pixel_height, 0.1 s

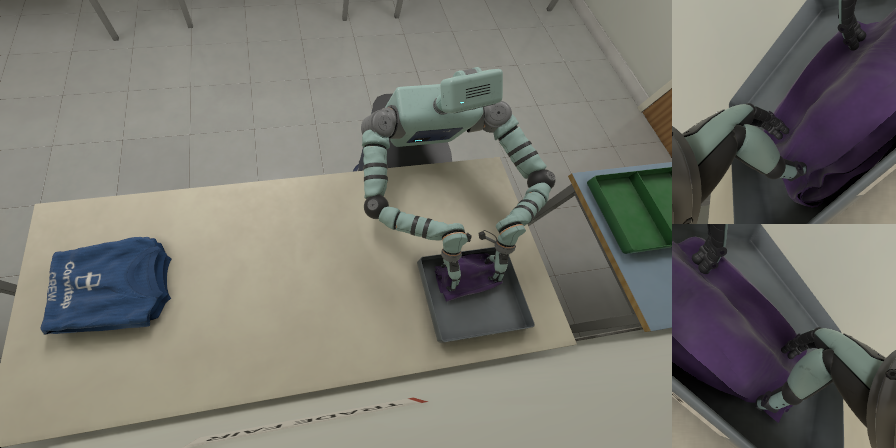R 486 1184 316, -1 100 1, 21 1 -98, 68, tips 13 -1 104, 18 79 105, 3 80 105. L 651 1183 344, -1 100 2, -10 -2 99, 47, tips 13 -10 105, 18 -69 105, 4 -70 105. Base. Camera 1202, 6 92 40, 100 -6 0

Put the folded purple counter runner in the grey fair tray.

R446276015501500500502t500500500i500501500m500499501 L488269015501500500505t500503500i500497500m499499500 B500500500
